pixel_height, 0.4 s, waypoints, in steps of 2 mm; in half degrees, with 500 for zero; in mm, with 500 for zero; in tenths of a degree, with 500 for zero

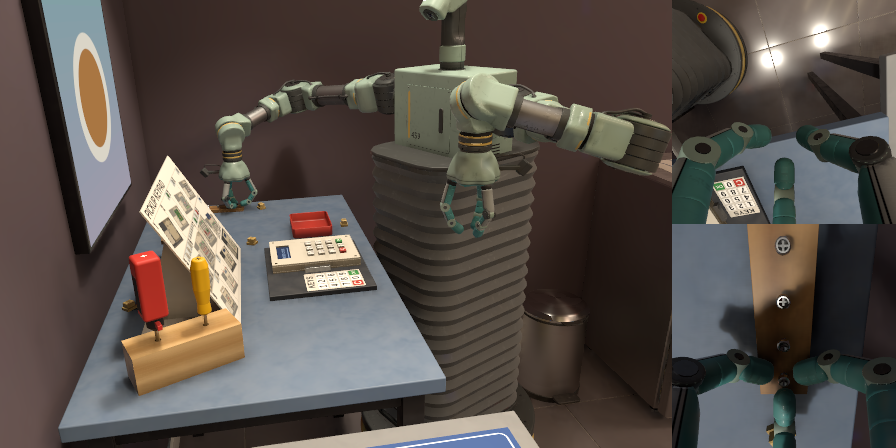R -332 575 1714, 0 100 0, 44 0 90, 18, tips 0 -17 133, 15 8 132, -14 9 132. L 242 397 1019, 0 100 0, 41 0 -91, 25, tips 0 20 147, 18 -10 147, -18 -10 147. Base. Camera 1446, -1 35 94, 100 4 0

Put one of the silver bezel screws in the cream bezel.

R236205436500500500486t500509500i494497500m506496500 L470225524499501500499t500500500i500500500m501500500 B500500500
